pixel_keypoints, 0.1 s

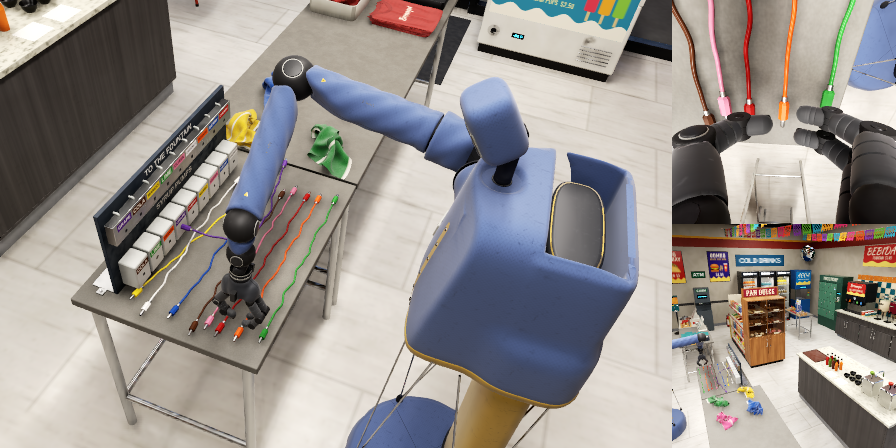R -277 274 1799, -11 76 65, 94 30 -19, 25, tips 0 -25 159, 15 23 160, -15 23 160. Base. Camera 1547, 8 -70 -71

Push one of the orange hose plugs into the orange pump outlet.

R404611514398648514410655515t500500500i500500500m500500500 B500500500
